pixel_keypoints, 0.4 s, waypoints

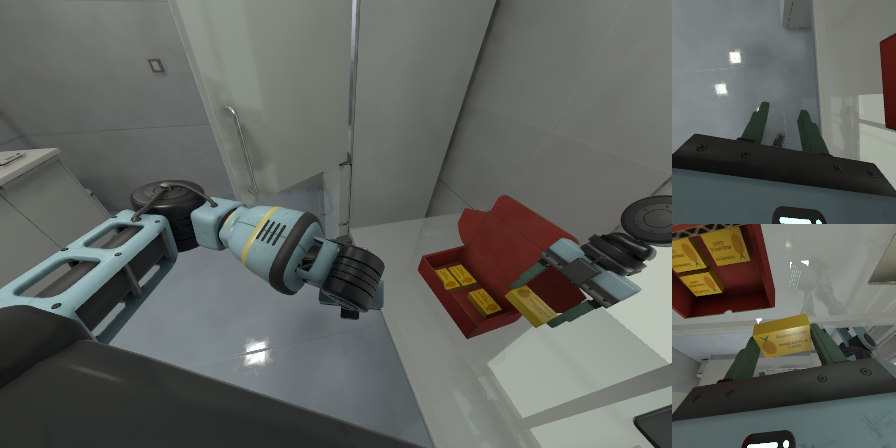R 388 152 435, -42 74 52, 35 66 -66, 68. L 31 168 495, 3 45 89, 99 7 -7, 41. Base. Head 14 40. Camera 594, 0 -76 -65

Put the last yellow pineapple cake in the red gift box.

R685533714637570687665611706 B500500500 E500500
